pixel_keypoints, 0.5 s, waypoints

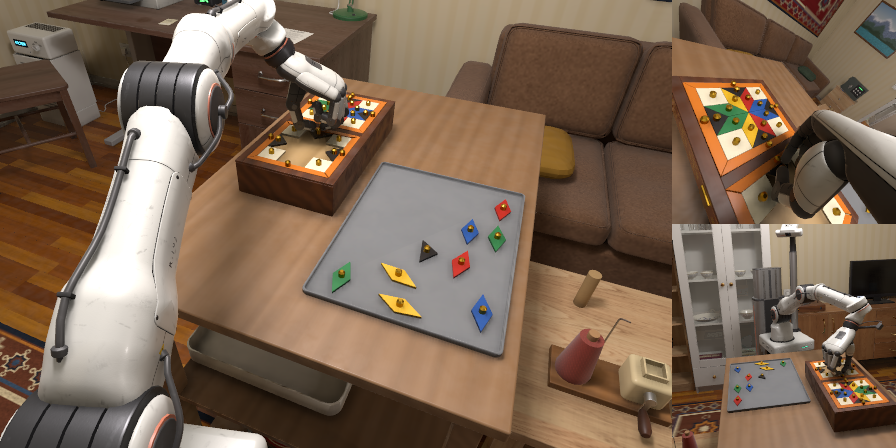R -39 -211 1036, -3 77 63, 99 -6 12, 0, tips 24 50 155, 26 79 156, 9 62 100, -14 58 89, -30 56 80. Base. Camera 578, 3 -77 -63

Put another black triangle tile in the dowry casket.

R482286501476362500488361501t500497500i499507501m500500500r500500501l500500500 B500500500
